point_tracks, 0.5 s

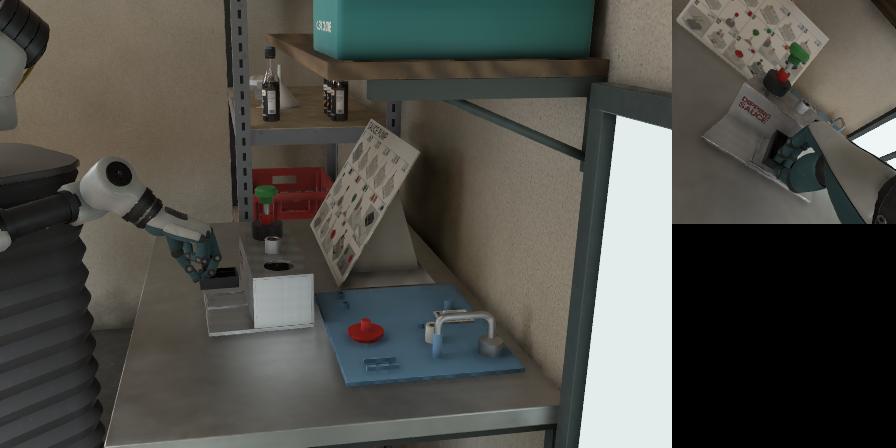R -241 88 1255, 16 93 32, 97 -21 15, 0, tips 15 41 124, 23 53 126, 6 54 125, -10 42 56, -22 42 51. Base. Camera 517, 0 -96 -29
0: (182.8, 208.9, 1.216)
1: (192.6, 274.3, 1.253)
2: (203.9, 271.7, 1.256)
3: (0.015, 0.041, 0.124)
4: (0.023, 0.053, 0.126)
5: (0.006, 0.054, 0.125)
6: (-0.010, 0.042, 0.056)
7: (-0.022, 0.042, 0.051)
base: (0.000, 0.000, 0.000)

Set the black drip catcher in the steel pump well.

0: (186.8, 218.6, 1.226)
1: (194.7, 283.5, 1.262)
2: (206.2, 281.1, 1.265)
3: (0.017, 0.057, 0.118)
4: (0.021, 0.045, 0.122)
5: (0.005, 0.047, 0.122)
6: (-0.011, 0.042, 0.057)
7: (-0.021, 0.042, 0.051)
